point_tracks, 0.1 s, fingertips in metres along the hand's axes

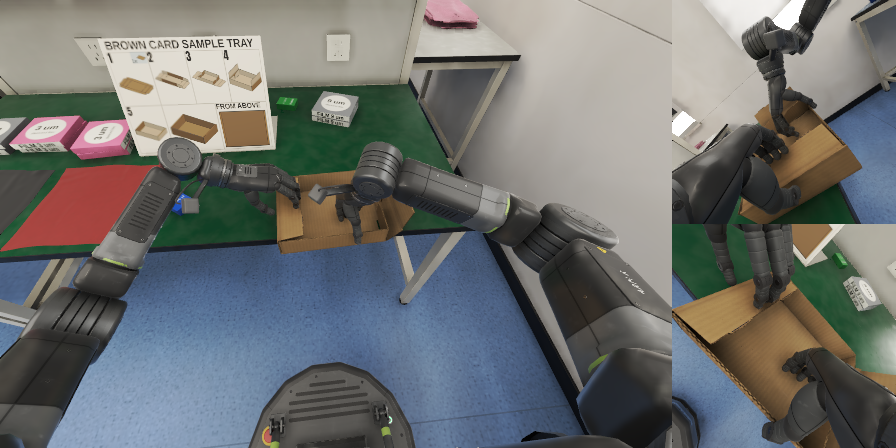R 34 7 607, 8 77 63, -34 -57 74, 81, tips 15 0 124, 21 93 125, 4 100 124, -12 91 121, -27 92 108. L -128 -41 595, 32 50 80, -93 30 19, 48, tips 15 -16 124, 21 -79 126, 4 -78 124, -12 -79 122, -28 -81 109. Base. Head -6 46. Camera 530, 2 -58 -82
0: (346.4, 183.0, 0.531)
1: (357.5, 239.0, 0.570)
2: (341.5, 214.6, 0.645)
3 thumb: (0.015, 0.000, 0.124)
4 index: (0.021, 0.093, 0.125)
5 middle: (0.004, 0.100, 0.124)
6 ring: (-0.012, 0.091, 0.121)
7 little: (-0.027, 0.092, 0.108)
10: (251.5, 172.4, 0.499)
11: (268.7, 210.3, 0.602)
12: (294.1, 201.3, 0.589)
13 thumb: (0.015, -0.016, 0.124)
14 index: (0.021, -0.079, 0.126)
15 middle: (0.004, -0.078, 0.124)
16 ring: (-0.012, -0.079, 0.122)
17 little: (-0.028, -0.081, 0.109)
base: (0.000, 0.000, 0.000)
head: (-0.101, 0.800)

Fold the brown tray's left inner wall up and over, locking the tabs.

0: (346.6, 187.3, 0.542)
1: (358.2, 242.5, 0.575)
2: (342.7, 219.7, 0.652)
3 thumb: (0.015, 0.001, 0.125)
4 index: (0.021, 0.094, 0.126)
5 middle: (0.004, 0.098, 0.126)
10: (260.4, 172.5, 0.504)
11: (269.2, 211.1, 0.604)
12: (295.7, 204.4, 0.599)
13 thumb: (0.015, -0.017, 0.124)
14 index: (0.021, -0.078, 0.126)
15 middle: (0.004, -0.079, 0.125)
16 ring: (-0.012, -0.077, 0.122)
17 little: (-0.028, -0.079, 0.109)
head: (-0.104, 0.800)
